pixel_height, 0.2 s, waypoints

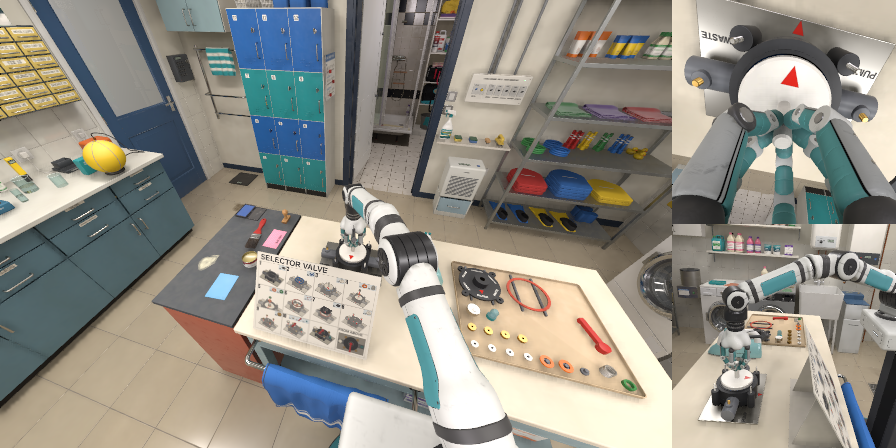R 74 723 697, 4 100 1, -56 1 83, 11, tips 0 -14 146, 12 -4 146, 8 10 146, -8 11 146, -14 -5 147. Base. Head 15 41. Camera 860, 0 66 75, 100 0 0

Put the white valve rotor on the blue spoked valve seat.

R352244124500500500497t499520487i474507481m485477481r515475480l529509478 B500500500
